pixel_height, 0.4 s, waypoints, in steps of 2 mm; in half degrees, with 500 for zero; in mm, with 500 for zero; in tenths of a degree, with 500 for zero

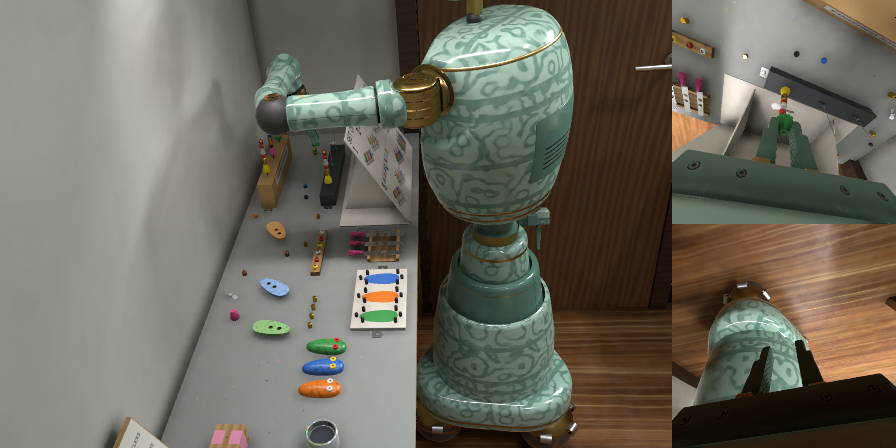R 483 1396 1806, -2 93 -38, 100 -1 -7, 30. L -159 871 1700, 26 96 0, -6 2 100, 16. Base. Camera 1866, -6 56 82, 99 11 0

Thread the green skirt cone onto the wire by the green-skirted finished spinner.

R530245235 L320121497501479501484 B500500500
